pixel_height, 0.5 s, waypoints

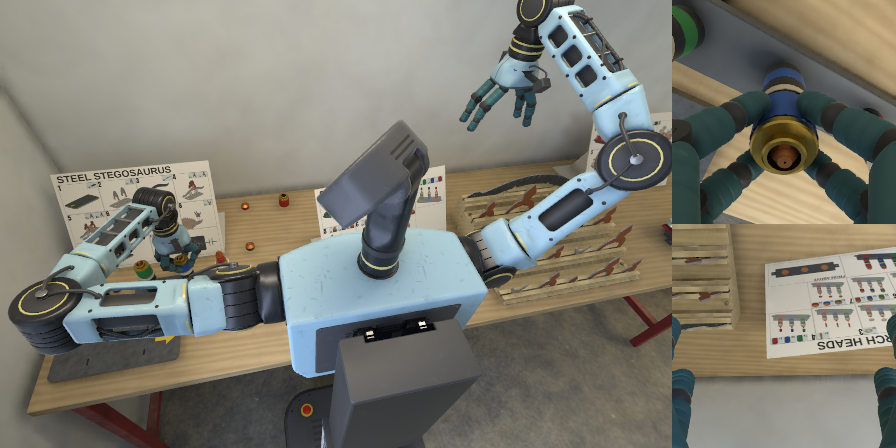R 368 390 686, 0 100 0, -98 0 -21, 112, tips 19 -66 131, 19 66 131, -19 66 131, -19 -66 131. L -381 786 565, 0 100 0, 76 0 65, 13, tips 19 14 130, 19 -15 130, -19 -15 130, -19 15 130. Base. Camera 922, 3 74 68, 100 -5 0

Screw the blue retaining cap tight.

R495118532500500500500 L181261137500638500487t500491496i500518492m500515493r500481492 B500500500
